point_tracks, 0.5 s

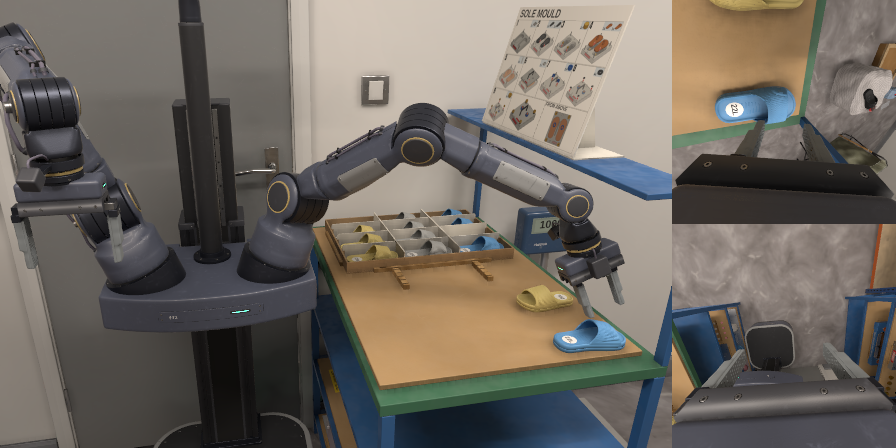R -388 48 807, 0 93 36, -98 7 -17, 110. L 530 159 1075, 40 89 21, 91 -41 1, 54. Base. Camera 642, 0 -93 -36
0: (59.3, 177.4, 0.764)
1: (120.2, 251.6, 0.818)
2: (27.2, 258.3, 0.797)
10: (584.1, 249.8, 1.050)
11: (619.2, 295.7, 1.076)
12: (585.2, 310.9, 1.075)
base: (0.000, 0.000, 0.000)

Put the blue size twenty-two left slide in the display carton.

0: (59.2, 177.3, 0.764)
1: (120.2, 251.5, 0.818)
2: (27.2, 258.4, 0.797)
10: (585.9, 251.6, 1.051)
11: (621.2, 297.3, 1.076)
12: (587.2, 312.7, 1.075)
